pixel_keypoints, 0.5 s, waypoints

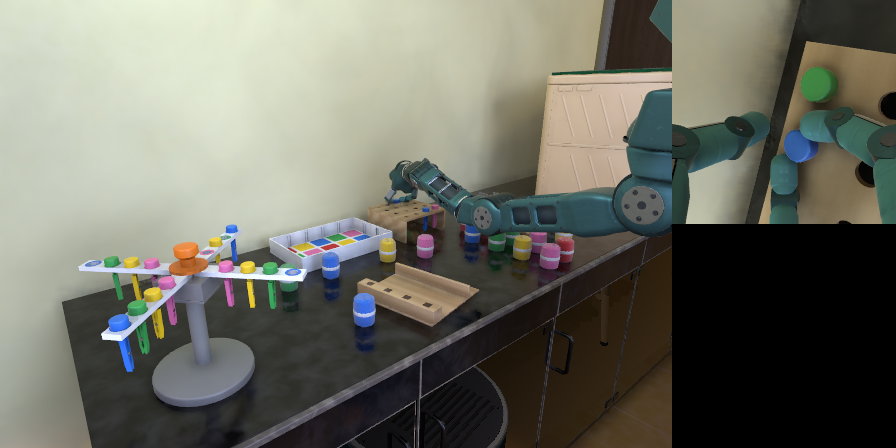R 199 -91 1439, -14 45 88, 20 88 -42, 24, tips 0 -20 153, 18 10 152, -18 10 152. Base. Camera 475, -4 -95 -32

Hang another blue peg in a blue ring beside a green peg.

R568428500558454497559462504t500512494i484491492m515491492 B500500501
